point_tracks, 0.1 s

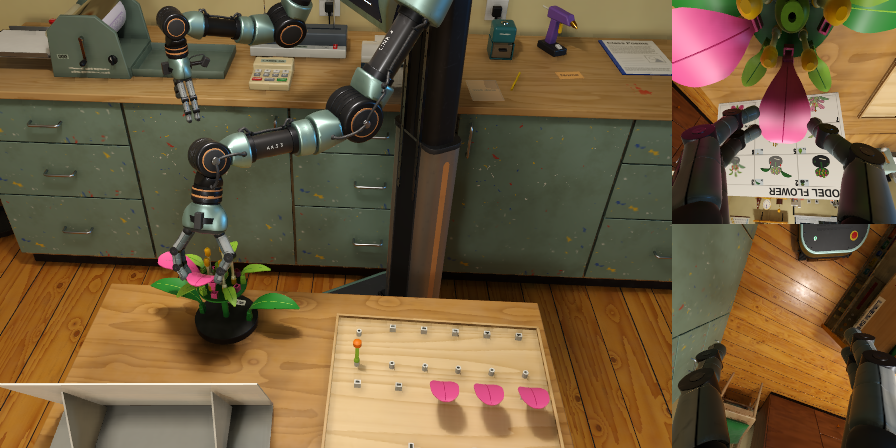R -420 -333 1810, 0 78 62, 44 56 -70, 126, tips 0 -75 146, 12 74 147, -12 74 147. L -268 99 1296, -11 97 23, 98 14 -15, 51, tips 0 34 146, 12 -34 146, -12 -33 146. Base. Camera 1111, 0 -78 -62
0: (178.1, 63.6, 1.735)
1: (177.5, 92.9, 1.861)
2: (192.0, 115.4, 1.759)
3: (0.000, -0.075, 0.146)
4: (0.012, 0.074, 0.147)
5: (-0.012, 0.074, 0.147)
10: (204.7, 214.2, 1.268)
11: (217.9, 275.2, 1.291)
12: (184.3, 269.7, 1.302)
13: (0.000, 0.034, 0.146)
14: (0.012, -0.034, 0.146)
15: (-0.012, -0.033, 0.146)
base: (0.000, 0.000, 0.000)

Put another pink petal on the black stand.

0: (178.1, 63.6, 1.735)
1: (177.4, 92.8, 1.861)
2: (192.0, 115.4, 1.759)
10: (205.0, 215.9, 1.271)
11: (214.6, 276.2, 1.294)
12: (188.1, 271.8, 1.303)
13: (0.000, 0.029, 0.145)
14: (0.012, -0.029, 0.146)
15: (-0.012, -0.029, 0.146)
